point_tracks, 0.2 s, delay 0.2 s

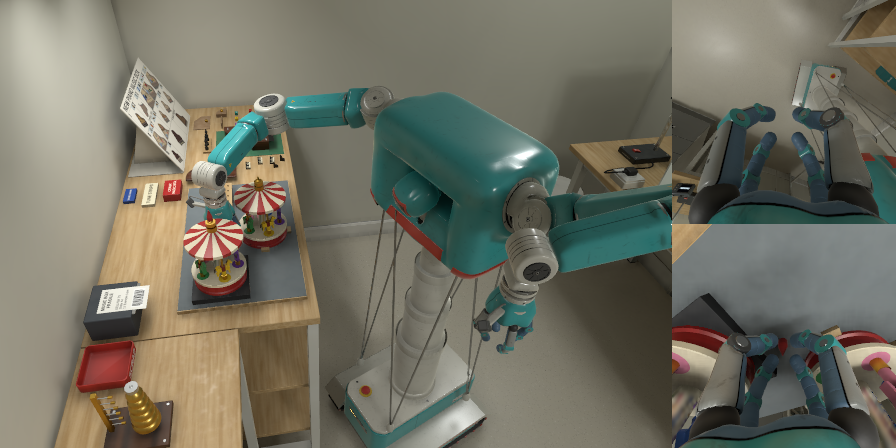R -319 39 1403, 4 77 64, 91 -29 30, 23, tips 0 -18 123, 18 0 123, 0 18 123, -18 0 123. L 308 212 921, -2 75 66, -100 -5 3, 30, tips 0 22 123, 22 0 123, 0 -21 123, -22 0 123. Base. Camera 1010, 2 -76 -65
0: (215.7, 203.4, 1.327)
1: (216.6, 238.9, 1.397)
2: (231.3, 234.4, 1.410)
3: (0.000, -0.018, 0.123)
4: (0.018, 0.000, 0.123)
5: (0.000, 0.018, 0.123)
6: (-0.018, 0.000, 0.123)
10: (514.6, 293.7, 0.843)
11: (484.6, 334.7, 0.922)
12: (511.3, 336.3, 0.921)
13: (0.000, 0.022, 0.123)
14: (0.022, 0.000, 0.123)
15: (0.000, -0.021, 0.123)
16: (-0.022, 0.000, 0.123)
base: (0.000, 0.000, 0.000)

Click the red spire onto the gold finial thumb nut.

0: (220.5, 204.9, 1.322)
1: (220.9, 240.5, 1.392)
2: (235.6, 235.9, 1.405)
3: (0.000, -0.019, 0.123)
5: (0.000, 0.019, 0.123)
10: (514.6, 293.6, 0.843)
11: (484.6, 334.6, 0.922)
12: (511.3, 336.2, 0.921)
14: (0.021, 0.000, 0.123)
16: (-0.021, 0.000, 0.123)
